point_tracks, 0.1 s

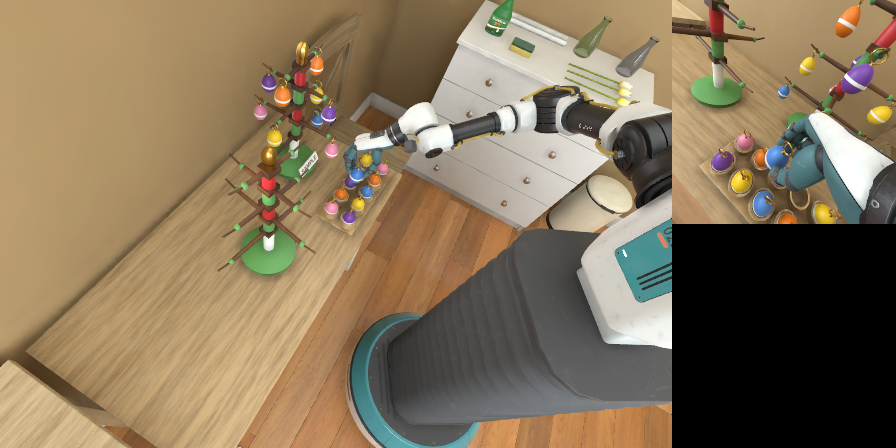R 63 -152 1014, -27 68 68, -95 -30 -8, 29, tips 15 24 124, 21 69 126, 4 66 125, -12 62 122, -27 64 109. Base. Camera 904, 16 -51 -84
0: (371.3, 134.2, 0.933)
1: (365.1, 172.6, 1.016)
2: (348.9, 167.3, 1.012)
3: (0.015, 0.024, 0.124)
4: (0.021, 0.069, 0.126)
5: (0.004, 0.066, 0.125)
6: (-0.012, 0.062, 0.122)
7: (-0.027, 0.064, 0.109)
base: (0.000, 0.000, 0.000)

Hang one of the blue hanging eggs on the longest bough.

0: (370.5, 138.4, 0.914)
1: (359.6, 176.3, 0.995)
2: (348.6, 171.0, 0.995)
3: (0.016, 0.034, 0.122)
4: (0.021, 0.061, 0.124)
5: (0.005, 0.063, 0.124)
